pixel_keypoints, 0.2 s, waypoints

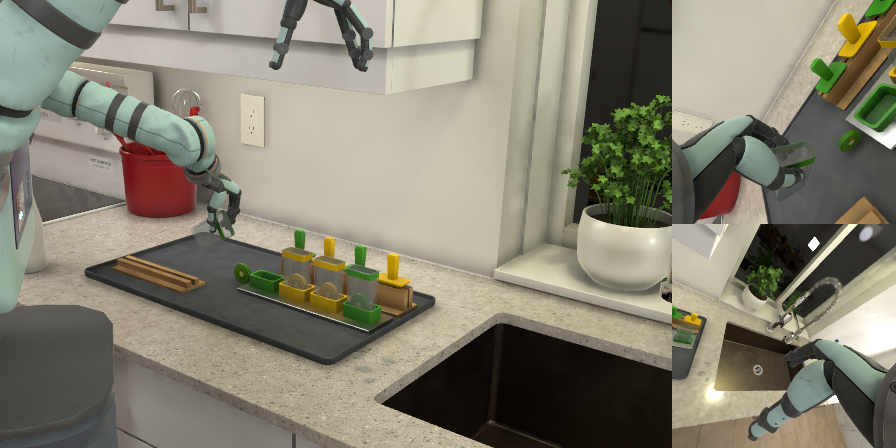R -20 -188 950, -3 95 30, 97 -5 25, 81, tips 13 -10 103, 18 89 104, 3 90 105. L -215 1 1535, -18 90 40, -60 22 -77, 21, tips 14 -20 105, 18 -53 106, 4 -54 105. Base. Camera 563, 2 -96 -29

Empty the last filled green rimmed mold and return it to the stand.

R484116500 L387399502382495500391491493t500486497i500509497m500505498 B500500500
